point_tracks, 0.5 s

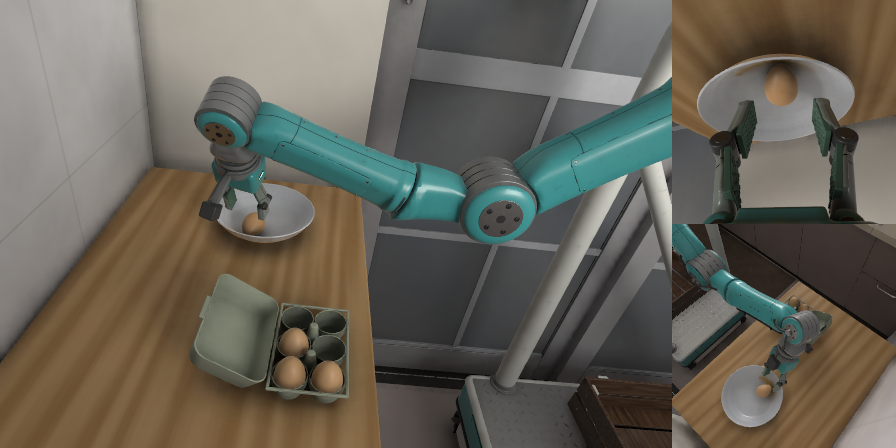R -159 -33 806, -7 50 86, -95 -31 10, 51. Camera 528, 12 -82 -55
0: (238.0, 163.6, 0.702)
1: (264.3, 210.7, 0.802)
2: (227.7, 198.8, 0.809)

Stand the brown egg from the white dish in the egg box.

0: (237.3, 162.9, 0.705)
1: (264.2, 209.6, 0.806)
2: (228.3, 196.9, 0.814)
